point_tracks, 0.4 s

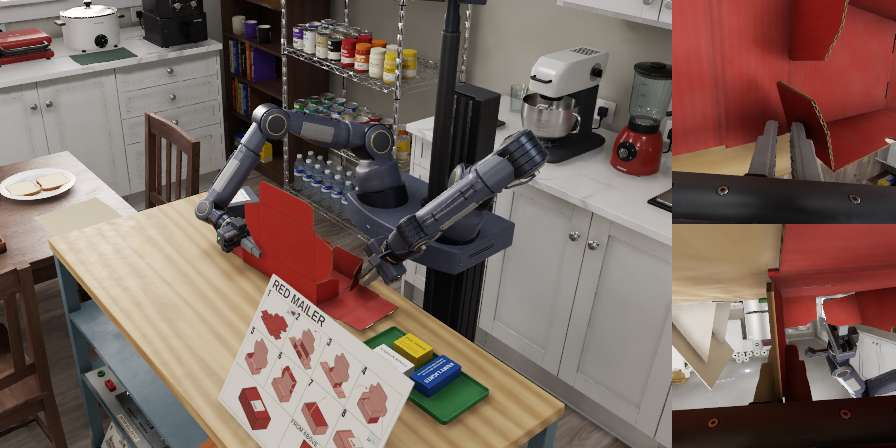R -207 77 1946, 69 50 -51, 70 -32 64, 3. L 76 143 1875, -50 55 67, -52 -81 28, 11. Base. Camera 1075, 2 -88 -48
0: (231.3, 228.8, 2.007)
1: (255.5, 252.7, 1.938)
2: (261.9, 249.8, 1.953)
10: (389.4, 253.8, 1.795)
11: (360.8, 272.7, 1.879)
12: (367.2, 282.7, 1.870)
base: (0.000, 0.000, 0.000)

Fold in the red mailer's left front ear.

0: (231.6, 229.2, 2.007)
1: (256.3, 253.1, 1.940)
2: (262.0, 250.5, 1.953)
10: (370.5, 244.3, 1.830)
11: (343.1, 263.3, 1.914)
12: (349.3, 273.2, 1.905)
